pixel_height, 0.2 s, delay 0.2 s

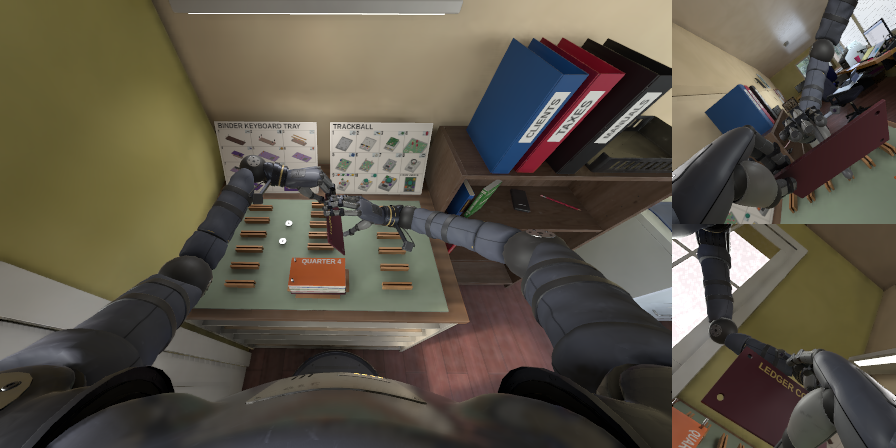R 1 524 376, -91 42 -7, -41 -91 -5, 96, tips 15 -19 119, 21 113 120, 4 113 121, -12 114 118, -28 110 98. L -23 502 446, 57 82 -4, -82 57 0, 0, tips 16 -40 125, 21 -54 125, 4 -53 126, -13 -48 122, -27 -50 109. Base. Head 0 54. Camera 716, 0 81 58, 100 0 0

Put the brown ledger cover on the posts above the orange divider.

R334223190500499500500t500500500m500500500l499501499 L327199214t500485494i499509496m500506497r500499500l500499500 B500500500
